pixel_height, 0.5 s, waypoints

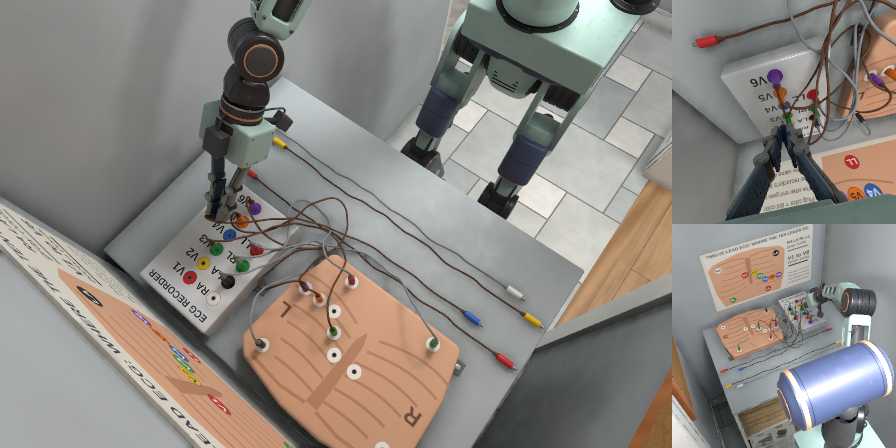R -236 704 329, -37 81 -45, 77 0 -63, 10. Base. Camera 828, -5 92 39, 100 5 0

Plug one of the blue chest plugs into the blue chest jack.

R209198136500500500490 B500500500
